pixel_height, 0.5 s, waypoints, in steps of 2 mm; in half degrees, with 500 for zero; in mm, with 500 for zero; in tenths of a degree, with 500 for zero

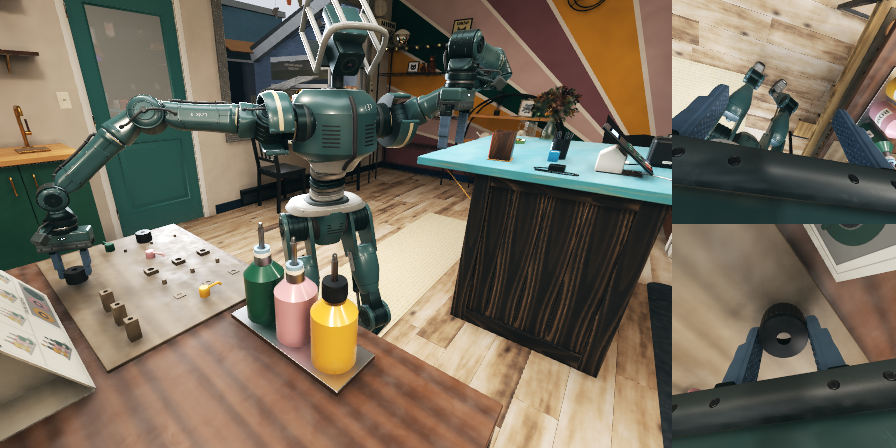R -689 461 757, -2 100 -1, -92 -2 -40, 46. L 289 113 827, 0 100 0, -61 0 -80, 110. Base. Camera 1307, 1 38 92, 100 -2 0

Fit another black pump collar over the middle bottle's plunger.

R084256449501424501490 L451140597500499500500 B500500500
